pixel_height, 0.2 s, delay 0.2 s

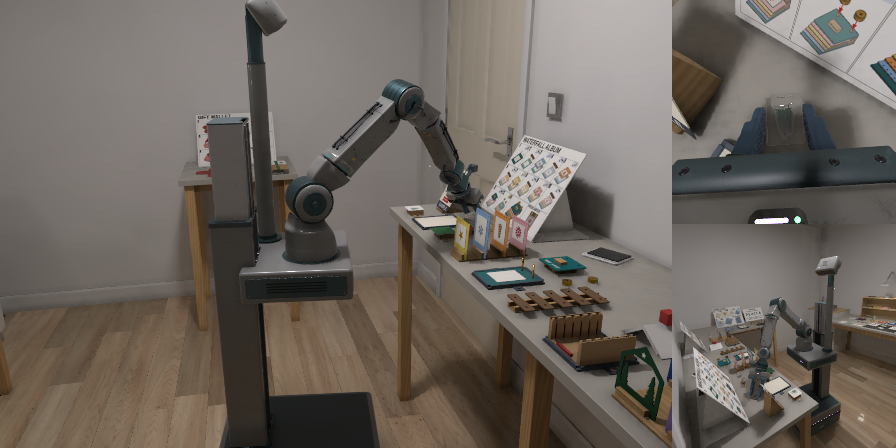R 464 541 1878, 45 76 46, 72 0 -70, 39. Base. Camera 564, -1 29 96, 100 3 0

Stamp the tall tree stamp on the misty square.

R472213018500500500517
